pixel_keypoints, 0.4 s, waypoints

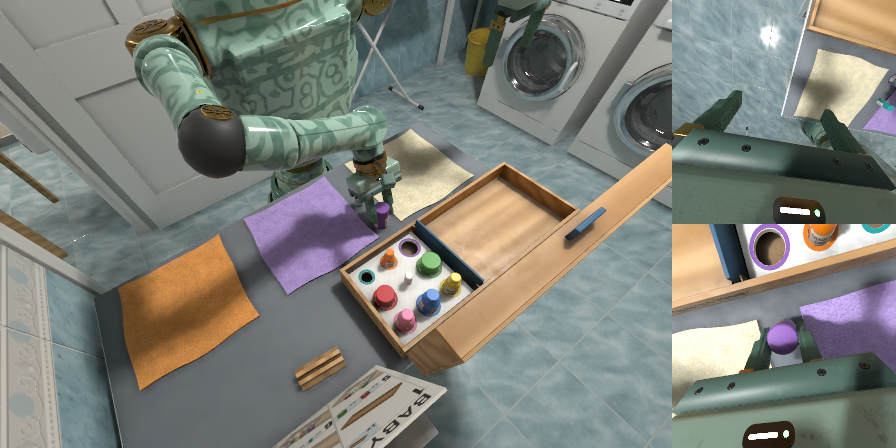R 107 -25 720, 26 75 60, -83 50 -27, 34. L 372 -378 666, 8 58 81, -83 49 -27, 110. Base. Camera 1422, -8 -58 -81

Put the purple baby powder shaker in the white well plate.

R537396448554461452538474455 L693143500 B500500500
